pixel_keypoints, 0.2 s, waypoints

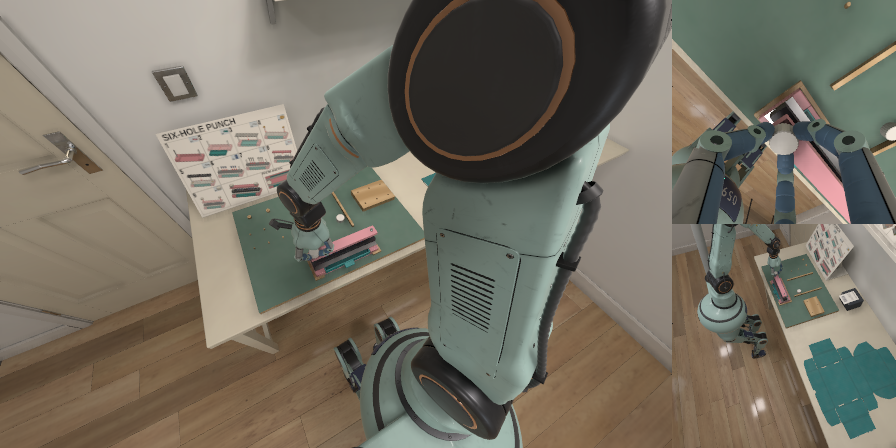R -64 79 639, 0 56 83, 65 -63 42, 23, tips 0 -19 147, 17 9 146, -16 11 146. Base. Head -26 56. Camera 1469, 0 -56 -83

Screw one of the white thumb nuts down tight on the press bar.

R473506498473543506481536491t500515493i481491490m515486491 B500500500
